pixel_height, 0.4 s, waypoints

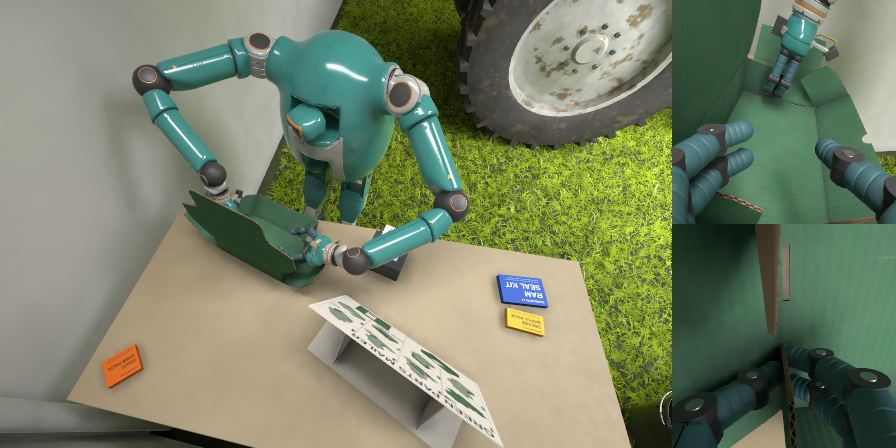R -363 871 561, -2 98 -21, 89 -8 -44, 0, tips 0 -7 144, 12 7 146, -12 7 146. L -142 775 462, -81 35 46, 42 -19 89, 45, tips 0 32 145, 12 -30 147, -12 -30 147. Base. Camera 898, 0 83 56, 100 0 0

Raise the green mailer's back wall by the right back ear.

R231231023501500500500t500515493i500483491m500485493 L290245094500500500499t500500500i500500500m500500500 B500500500
